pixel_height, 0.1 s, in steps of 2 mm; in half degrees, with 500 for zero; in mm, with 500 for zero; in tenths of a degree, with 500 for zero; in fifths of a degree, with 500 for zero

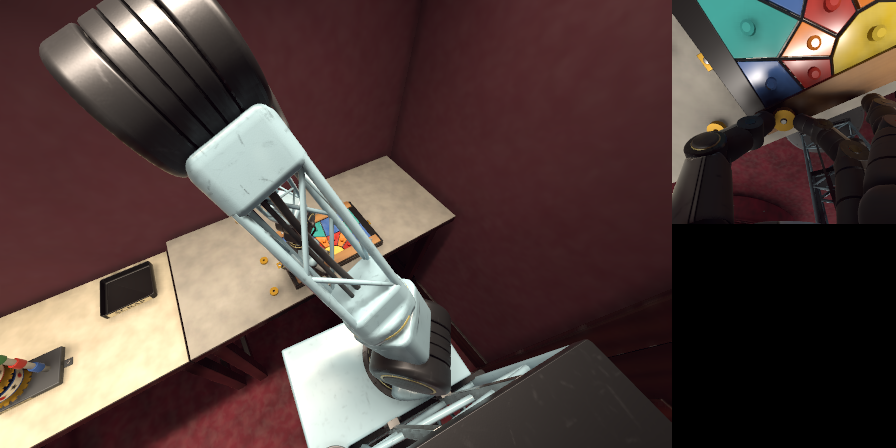R -106 788 414, -1 100 0, 100 1 0, 20, tips 0 -22 175, 30 95 176, 0 21 177, -30 95 176. Base. Head -24 52. Camera 1705, 0 79 62, 100 0 0

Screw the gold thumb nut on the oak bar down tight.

R304270458500542500480t500521491i500500500m500466483r500500500 B500500500
